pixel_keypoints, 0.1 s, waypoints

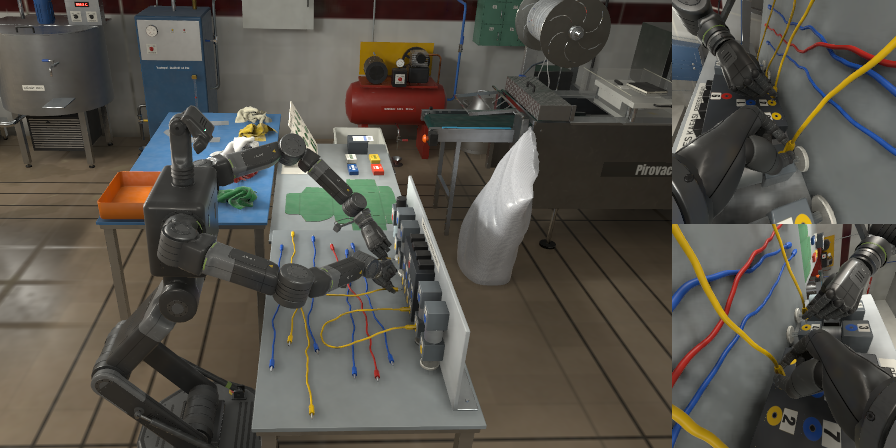R 188 215 1975, 61 68 40, -4 -48 88, 2, tips 15 35 124, 16 59 126, 7 45 63, -10 43 56, -22 42 51. L 179 122 2112, 61 68 41, -5 -48 88, 3, tips 16 -34 124, 16 -58 126, 7 -46 62, -10 -43 55, -22 -42 51. Base. Camera 1181, 3 -88 -48

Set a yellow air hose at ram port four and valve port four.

R534561501556595503555593498t501517494i503482494m500500500r500500500l500500500 L531517500550548497551551502t503484495i503517494m500501500r500500500l501500500 B501500501
